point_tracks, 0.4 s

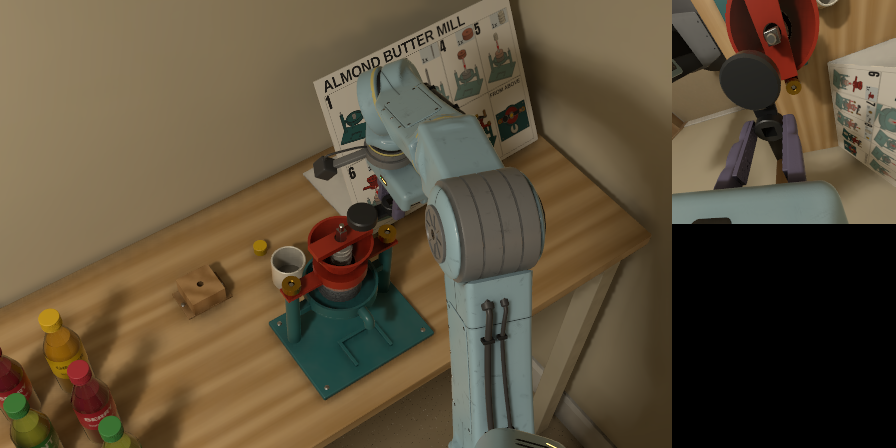R 72 -42 1285, 0 61 79, -46 -70 54, 29. Base. Camera 2062, 1 -62 -79
0: (389.4, 136.1, 1.190)
1: (394.0, 205.3, 1.272)
2: (377.1, 182.1, 1.298)
base: (0.000, 0.000, 0.000)

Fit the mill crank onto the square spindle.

0: (338.2, 146.7, 1.180)
1: (341.6, 208.4, 1.270)
2: (333.8, 199.3, 1.280)
